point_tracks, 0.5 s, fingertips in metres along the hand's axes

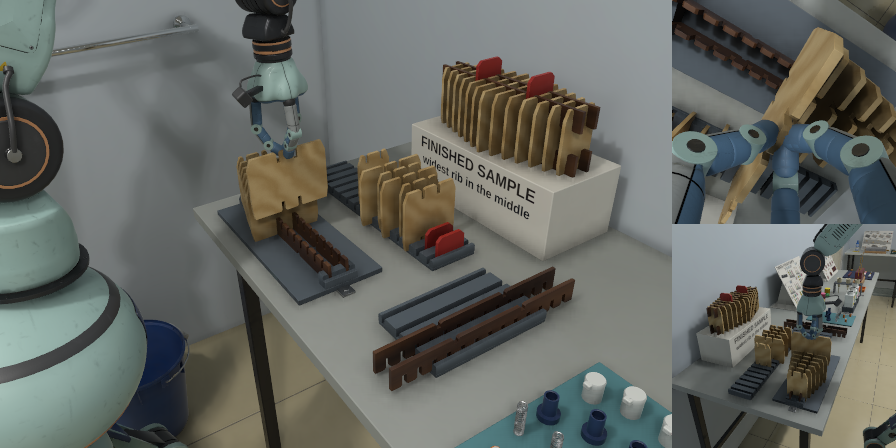R -86 -126 992, 7 87 49, -51 -40 76, 1, tips 0 -12 146, 6 4 145, -4 4 145. Base. Camera 579, -5 -86 -52
0: (274.9, 75.7, 0.933)
1: (286.3, 149.0, 0.984)
2: (280.7, 145.2, 1.000)
3 thumb: (0.000, -0.012, 0.146)
4 index: (0.006, 0.004, 0.145)
5 middle: (-0.004, 0.004, 0.145)
base: (0.000, 0.000, 0.000)

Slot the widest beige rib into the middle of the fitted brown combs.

0: (273.9, 88.3, 0.941)
1: (287.0, 161.7, 0.987)
2: (277.7, 155.0, 1.014)
3 thumb: (0.000, 0.009, 0.134)
4 index: (-0.017, -0.010, 0.126)
5 middle: (0.017, -0.010, 0.127)
